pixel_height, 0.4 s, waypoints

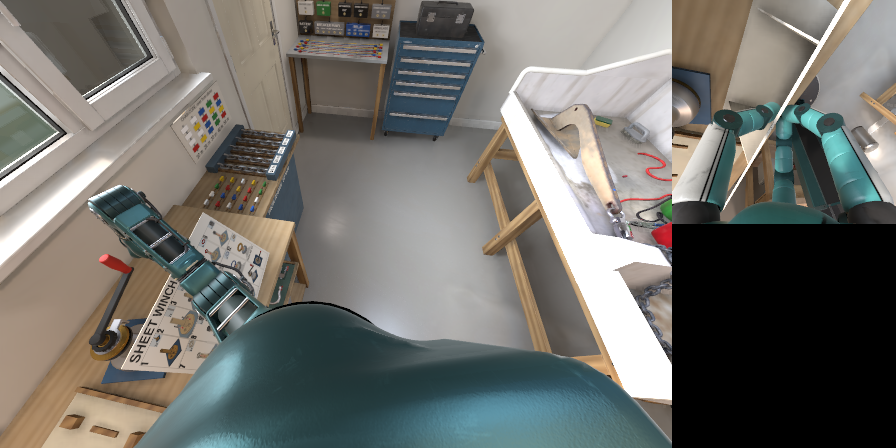R -423 575 270, 25 97 -3, 96 -25 -13, 1, tips 0 -13 153, 5 3 152, -6 4 151. Base. Camera 832, 0 83 56, 100 0 0

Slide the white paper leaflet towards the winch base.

R176272256500500500499t500511494i487493492m511494493 B500500500
